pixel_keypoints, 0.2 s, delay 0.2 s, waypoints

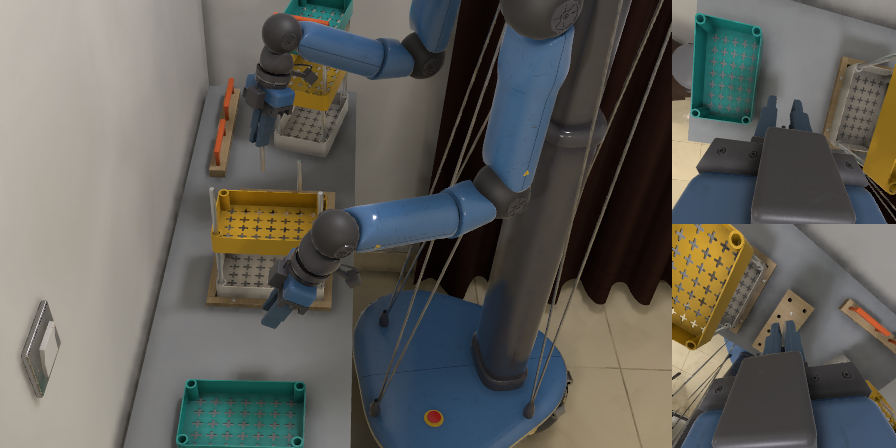R -153 -172 1667, -23 81 53, -69 -53 50, 9. L -110 154 1430, -49 62 61, 1 -70 72, 22. Base. Camera 1264, 3 -72 -70

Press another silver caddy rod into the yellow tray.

R411292448402381450396373448 L467570499436618500435646500 B500500500
